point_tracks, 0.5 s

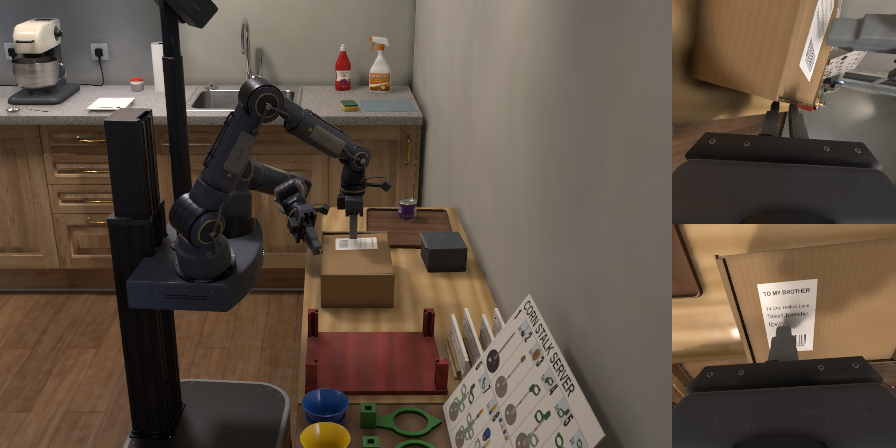R 48 27 2062, 0 92 38, 1 38 -92, 0. L -55 67 2075, 37 71 -60, 17 -69 -70, 13. Base. Camera 938, 0 -92 -39
0: (352.8, 191.9, 2.016)
1: (352.2, 231.5, 2.071)
2: (352.5, 234.4, 2.053)
10: (300.2, 216.6, 2.147)
11: (316.0, 243.0, 2.063)
12: (314.2, 251.0, 2.086)
base: (0.000, 0.000, 0.000)

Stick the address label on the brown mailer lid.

0: (368.2, 194.9, 2.035)
1: (367.2, 234.0, 2.091)
2: (367.5, 236.9, 2.072)
10: (300.5, 216.7, 2.147)
11: (316.4, 243.1, 2.063)
12: (314.5, 251.1, 2.087)
